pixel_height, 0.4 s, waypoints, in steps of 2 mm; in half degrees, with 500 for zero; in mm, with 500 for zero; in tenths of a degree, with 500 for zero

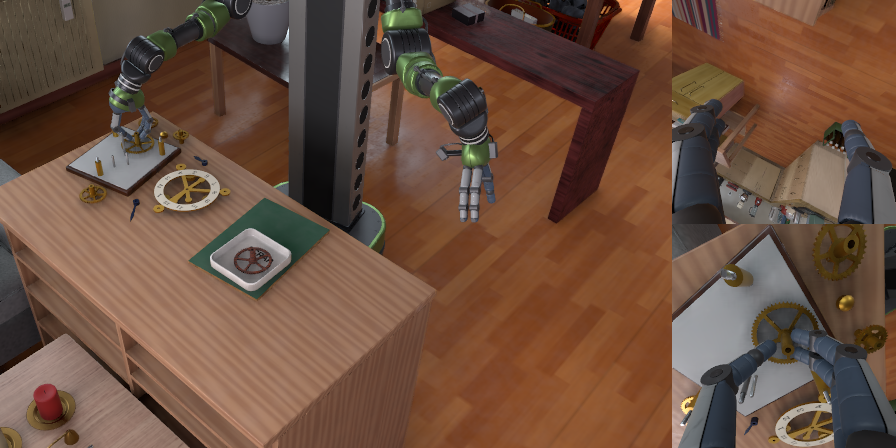R -493 1214 1690, 4 100 4, 85 -6 53, 16, tips 0 -17 145, 12 16 146, -12 16 147. L 348 1016 1205, 15 88 -45, 49 33 81, 126, tips 0 75 145, 12 -74 147, -12 -74 147. Base. Camera 2073, 3 67 74, 100 -4 0

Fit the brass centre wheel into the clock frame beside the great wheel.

R131122448500500500499t500500500i500499500m500500500 L479204528500500500500 B500500500
